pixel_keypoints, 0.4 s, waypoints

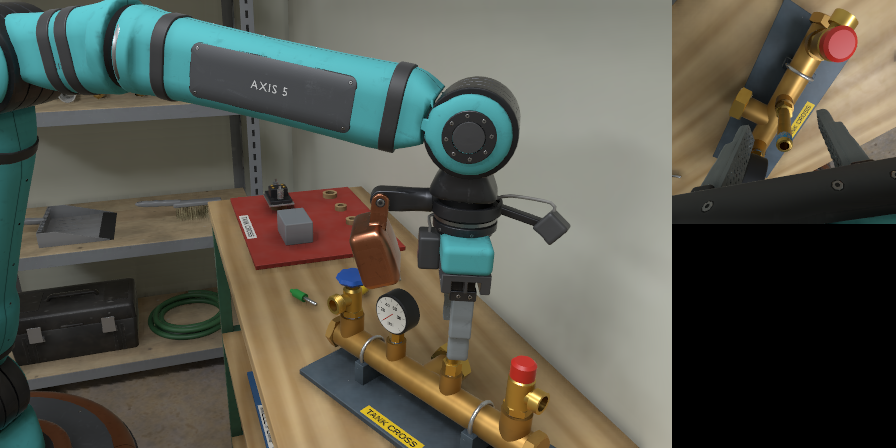R 130 114 634, 0 92 39, -11 38 -92, 66. Camera 494, 0 -92 -39

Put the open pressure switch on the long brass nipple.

R617435505604563504617619504
